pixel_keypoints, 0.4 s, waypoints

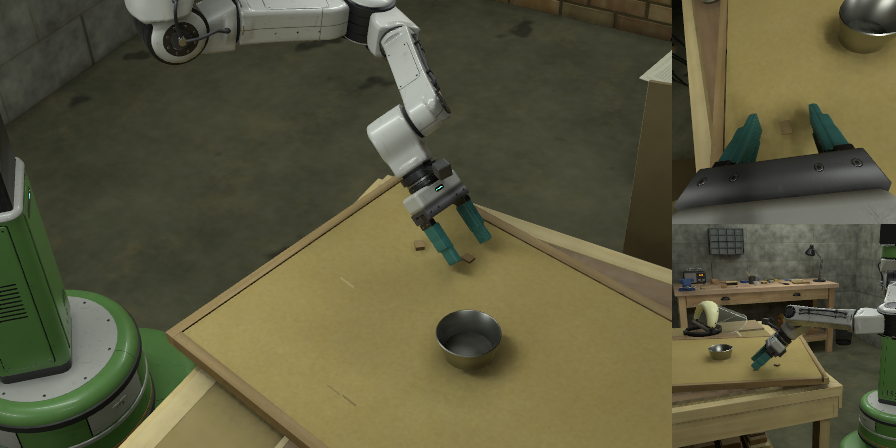R 220 37 1787, 55 84 -1, -74 48 -48, 65. Camera 1258, -8 -76 -64

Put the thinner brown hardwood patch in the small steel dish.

R591449504641525500619550507
